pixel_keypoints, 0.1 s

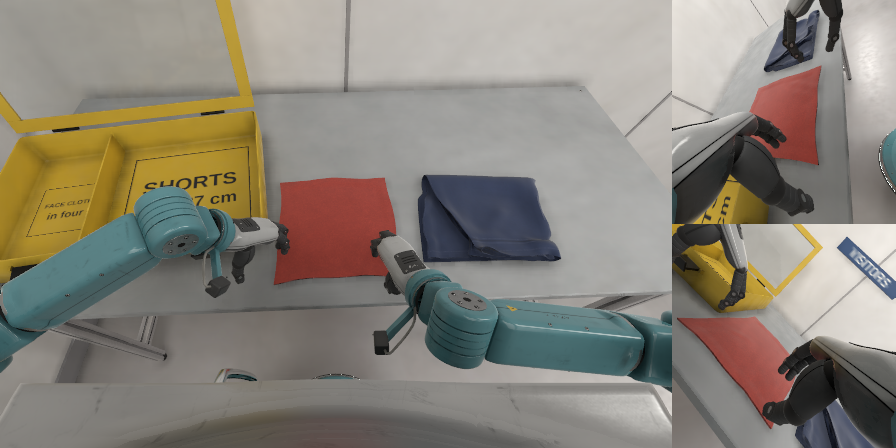R 88 81 556, -7 30 95, -24 -93 28, 46, tips 15 16 124, 21 78 125, 4 78 125. L -140 72 571, -10 61 78, -69 52 -50, 83, tips 15 2 124, 22 -95 125, 4 -96 125. Base. Head 0 58. Camera 603, 0 -53 -85

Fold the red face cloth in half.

R563519520551573511541520517t500500500i500500500m500499500 L427478502414562506452516500t500494501i500504500m499503500 B500500500
